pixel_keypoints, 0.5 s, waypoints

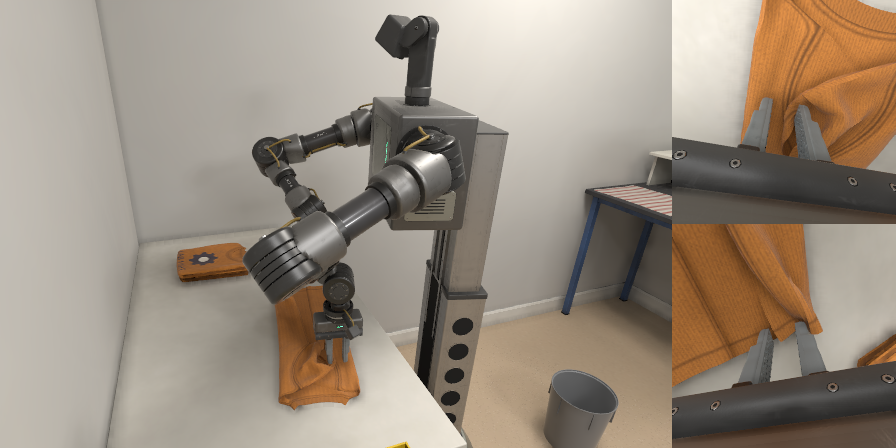R -147 190 1335, -44 85 28, -88 -36 -31, 26. L 3 324 1025, -1 92 39, -99 5 -16, 26. Base. Camera 730, 2 -92 -39

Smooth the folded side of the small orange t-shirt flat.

R469533494468585499451580499 L501630496497693500518686498 B500500500
